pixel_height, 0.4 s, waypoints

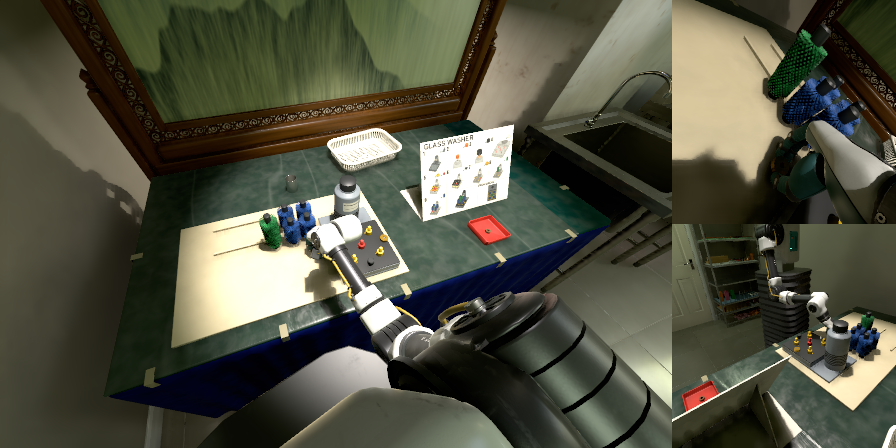R -58 717 483, 0 100 0, -75 0 66, 20, tips 16 29 124, 24 63 125, 6 63 125, -10 40 61, -21 39 55. Base. Head -32 49. Camera 745, 0 76 65, 100 -1 0

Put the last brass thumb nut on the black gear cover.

R317245068500493501485t501516496i499492498m499490496r500500496l500501498 B500500500 E501500
